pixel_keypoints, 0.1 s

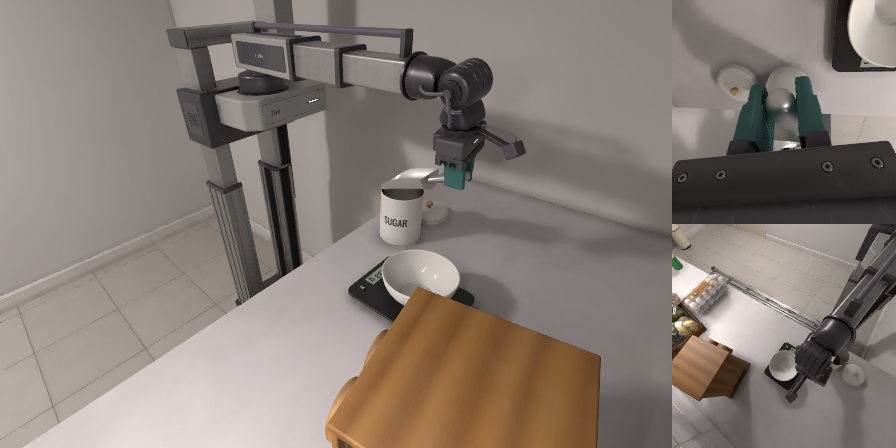R 241 -91 687, 17 75 64, -63 58 -51, 22. Base. Camera 550, -4 -83 -55

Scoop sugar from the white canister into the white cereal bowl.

R633332565636411541632418556 B500500500
